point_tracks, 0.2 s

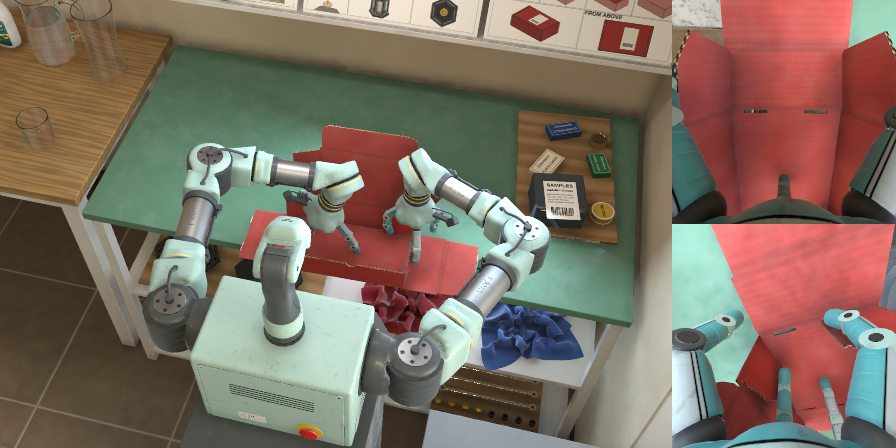R 180 34 1898, 2 62 78, -85 42 -31, 100, tips 0 -58 147, 50 29 147, -50 30 147. L -59 31 1908, -31 53 79, -28 -84 46, 142, tips 0 110 127, 94 -54 130, -96 -55 128. Base. Camera 1553, -1 -62 -79
0: (415.0, 204.7, 1.804)
1: (432.6, 226.6, 1.917)
2: (390.6, 248.3, 1.879)
3: (0.000, -0.058, 0.147)
4: (0.050, 0.029, 0.147)
5: (-0.050, 0.030, 0.147)
10: (325.2, 208.5, 1.813)
11: (301.0, 207.4, 1.945)
12: (319.4, 266.0, 1.871)
13: (0.000, 0.110, 0.127)
14: (0.094, -0.054, 0.130)
15: (-0.096, -0.055, 0.128)
base: (0.000, 0.000, 0.000)

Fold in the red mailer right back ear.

0: (430.2, 214.7, 1.782)
1: (445.3, 234.2, 1.899)
2: (406.5, 260.2, 1.854)
3: (0.000, -0.058, 0.146)
4: (0.050, 0.029, 0.146)
5: (-0.051, 0.030, 0.147)
10: (325.8, 210.3, 1.817)
11: (300.4, 208.3, 1.947)
12: (318.7, 267.3, 1.876)
13: (0.000, 0.109, 0.127)
14: (0.095, -0.055, 0.129)
15: (-0.094, -0.053, 0.130)
